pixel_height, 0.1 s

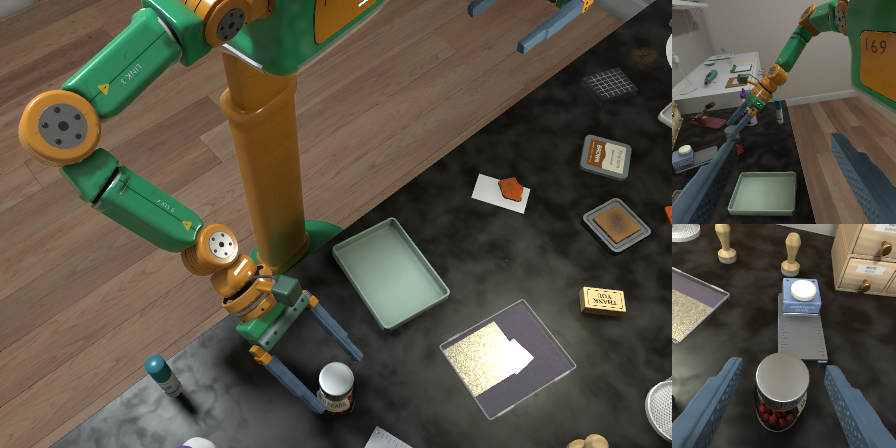R -3 739 236, 63 63 -46, -59 0 -81, 70. L 215 515 633, -78 23 -58, -59 2 80, 80. Camera 843, 0 85 53, 100 0 0

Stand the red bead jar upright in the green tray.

R334377104500500500510 L500024328500500500500
